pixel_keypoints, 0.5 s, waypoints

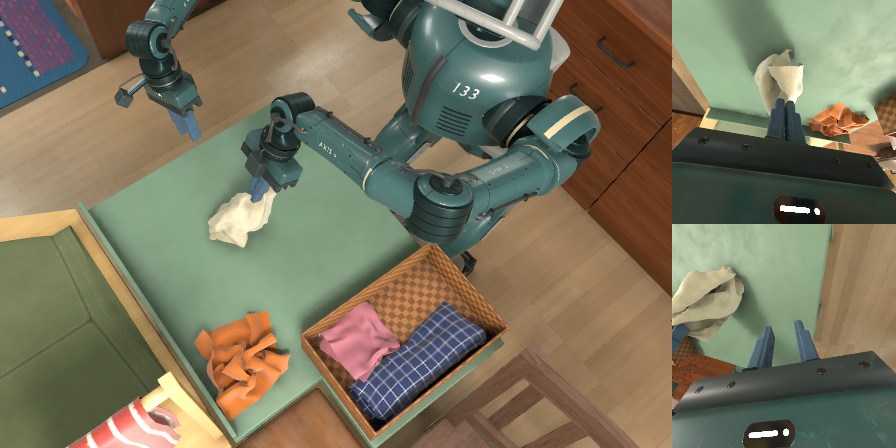R -291 -184 1283, 17 64 75, -74 -42 53, 29. L -151 -56 1215, -39 61 69, 61 73 -30, 2. Base. Camera 1212, 4 -42 -91

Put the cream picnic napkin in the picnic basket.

R329294496356373499344356500 L472383558451451554447441552
